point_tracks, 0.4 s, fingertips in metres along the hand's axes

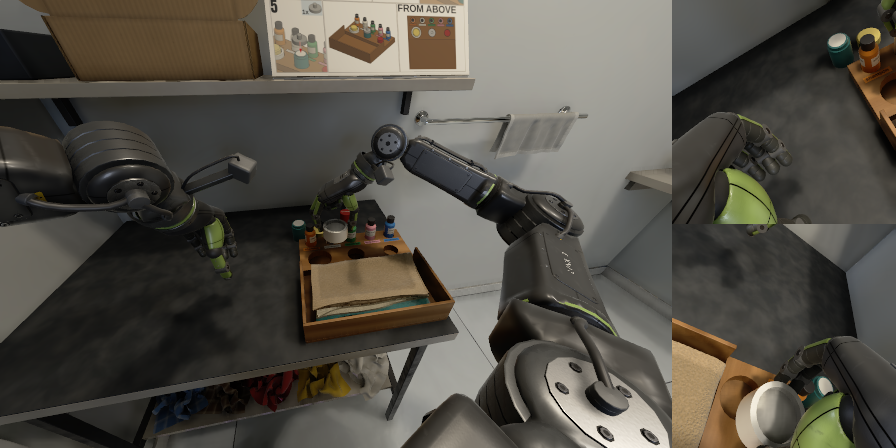R -3 4 541, -1 81 58, -100 -5 5, 53, tips 15 11 124, 24 79 125, 6 79 125, -10 42 56, -22 42 51. L -192 66 398, 14 86 49, 32 43 -84, 46, tips 15 -16 124, 21 -77 125, 4 -78 125, -13 -78 122, -28 -80 109. Base. Head -33 35. Camera 445, 0 -81 -58
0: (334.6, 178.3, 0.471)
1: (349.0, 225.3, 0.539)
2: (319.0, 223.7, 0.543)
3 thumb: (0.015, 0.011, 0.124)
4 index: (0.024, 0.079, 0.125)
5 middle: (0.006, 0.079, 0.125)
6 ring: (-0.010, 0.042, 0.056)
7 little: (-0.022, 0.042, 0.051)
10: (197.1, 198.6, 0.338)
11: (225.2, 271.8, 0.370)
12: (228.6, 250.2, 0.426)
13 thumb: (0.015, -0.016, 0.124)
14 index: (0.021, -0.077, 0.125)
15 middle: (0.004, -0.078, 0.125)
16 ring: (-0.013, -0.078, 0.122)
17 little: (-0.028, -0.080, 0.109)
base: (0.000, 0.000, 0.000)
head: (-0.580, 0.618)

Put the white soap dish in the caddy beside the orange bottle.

0: (322.7, 185.6, 0.475)
1: (335.3, 229.4, 0.549)
2: (311.8, 232.1, 0.539)
3 thumb: (0.017, 0.033, 0.122)
4 index: (0.023, 0.068, 0.124)
5 middle: (0.006, 0.068, 0.123)
6 ring: (-0.010, 0.042, 0.057)
7 little: (-0.021, 0.041, 0.051)
10: (197.2, 198.5, 0.338)
11: (225.3, 271.7, 0.370)
12: (228.7, 250.2, 0.425)
14 index: (0.021, -0.078, 0.125)
16 ring: (-0.013, -0.077, 0.122)
17 little: (-0.028, -0.079, 0.109)
head: (-0.578, 0.618)
